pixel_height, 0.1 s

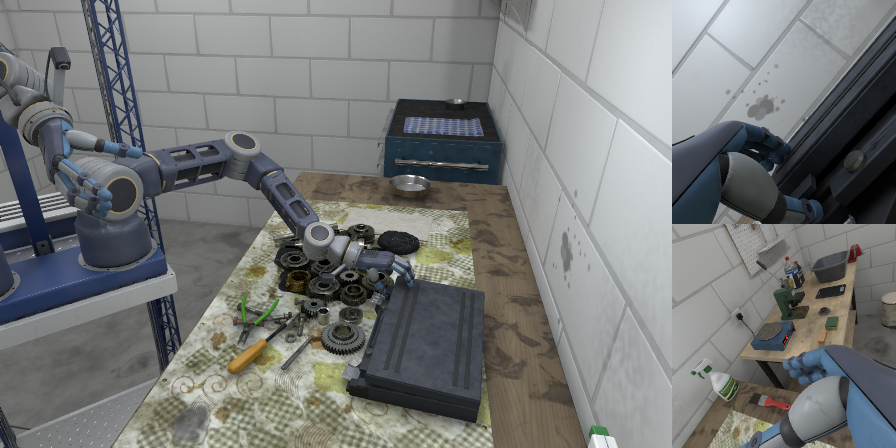R -282 235 598, 92 40 2, -9 25 -96, 81, tips 13 -10 103, 18 89 104, 3 90 105, -11 90 102. L 144 659 955, 58 80 -17, -77 60 22, 53, tips 13 -7 105, 18 -72 105, 4 -72 105, -10 -73 102. Camera 717, 0 46 89, 100 0 0

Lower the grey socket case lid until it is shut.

R119173482500500500500 L395287055500500500498t500498500i500500500m500499500r500500500
